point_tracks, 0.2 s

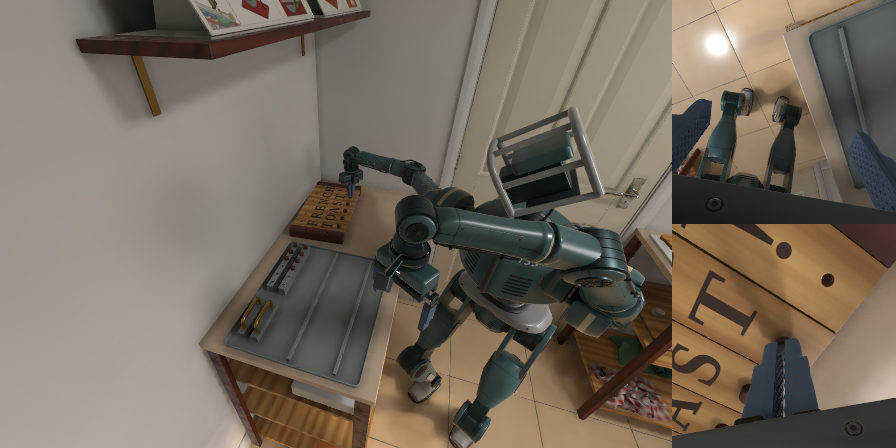R 72 -149 1500, 1 79 61, 86 -32 41, 4. L 127 158 607, 1 80 61, -61 -48 63, 110. Base. Camera 854, -1 -80 -60
0: (350.2, 171.0, 1.427)
1: (347.6, 193.5, 1.495)
2: (351.6, 192.1, 1.505)
10: (406.6, 258.7, 0.535)
11: (375.8, 282.6, 0.648)
12: (424.5, 324.4, 0.566)
base: (0.000, 0.000, 0.000)

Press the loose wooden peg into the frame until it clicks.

0: (350.0, 174.4, 1.439)
1: (347.3, 196.7, 1.506)
2: (351.8, 195.2, 1.517)
10: (405.8, 258.1, 0.536)
11: (375.3, 282.2, 0.650)
12: (423.8, 323.7, 0.567)
